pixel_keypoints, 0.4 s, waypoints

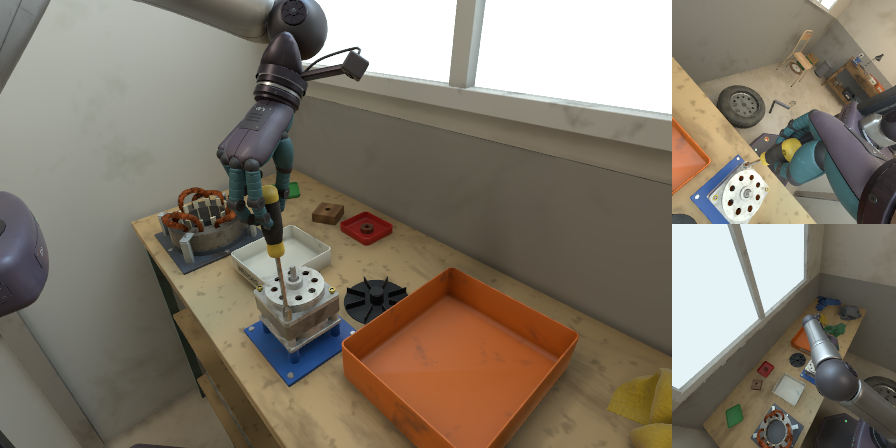R -86 -17 501, 6 86 51, -54 46 -70, 23, tips 10 27 124, 23 65 126, 5 66 125, -10 44 56, -22 42 51. Base. Camera 1360, -5 -86 -51

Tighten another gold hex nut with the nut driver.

R421344499443473486426484515t511536485i497479492m500483492r500500499l500500500 B500499500
